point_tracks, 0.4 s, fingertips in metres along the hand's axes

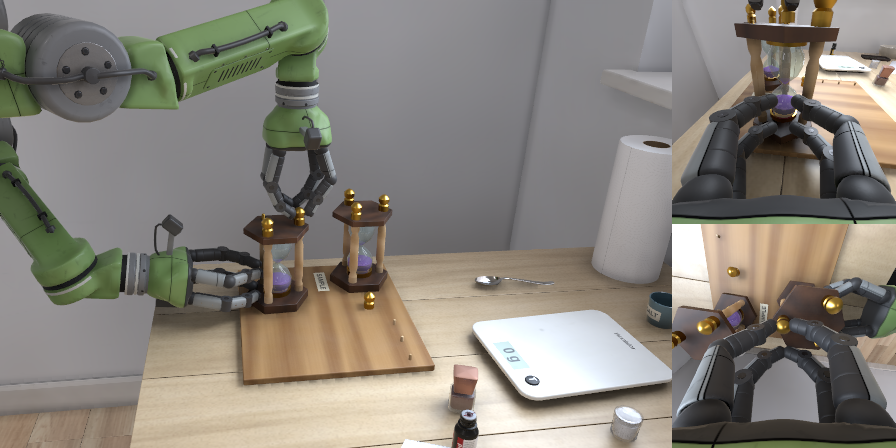R -59 -29 912, -3 91 41, -94 11 -33, 11, tips 18 -14 145, 18 13 146, -18 6 145, -18 -5 146. L -126 83 926, 94 7 32, 27 40 -88, 13, tips 18 15 146, 18 -15 146, -18 -15 147, -18 15 147. Base. Camera 506, 4 -91 -41
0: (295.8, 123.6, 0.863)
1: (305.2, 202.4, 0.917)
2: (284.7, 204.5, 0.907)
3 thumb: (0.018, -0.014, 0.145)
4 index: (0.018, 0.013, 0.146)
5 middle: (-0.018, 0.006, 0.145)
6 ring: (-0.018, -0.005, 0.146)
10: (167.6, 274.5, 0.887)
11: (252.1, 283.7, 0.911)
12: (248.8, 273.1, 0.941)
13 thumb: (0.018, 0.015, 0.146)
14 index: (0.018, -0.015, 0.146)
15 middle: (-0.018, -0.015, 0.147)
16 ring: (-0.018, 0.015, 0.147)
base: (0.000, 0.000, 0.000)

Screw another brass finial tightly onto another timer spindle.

0: (307.9, 124.4, 0.864)
1: (311.9, 205.7, 0.908)
2: (300.5, 202.6, 0.917)
3 thumb: (0.018, -0.005, 0.142)
4 index: (0.018, -0.002, 0.139)
5 middle: (-0.018, -0.008, 0.139)
6 ring: (-0.018, 0.009, 0.138)
10: (167.3, 277.9, 0.893)
11: (251.1, 288.3, 0.918)
12: (247.8, 277.5, 0.947)
14 index: (0.018, -0.015, 0.147)
15 middle: (-0.018, -0.018, 0.148)
16 ring: (-0.018, 0.016, 0.147)
